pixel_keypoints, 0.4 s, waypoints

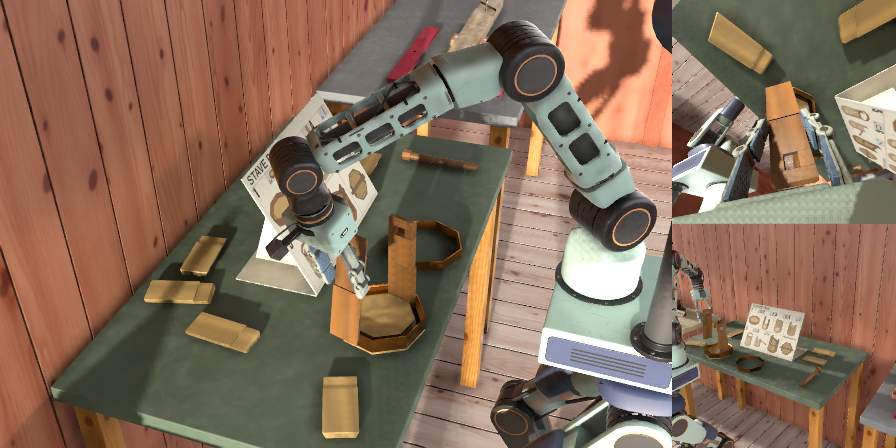R 13 92 1353, 25 62 74, -78 -32 53, 57. Base. Camera 1856, -3 -82 -57

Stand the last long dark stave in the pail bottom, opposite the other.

R489535511528594520496572514
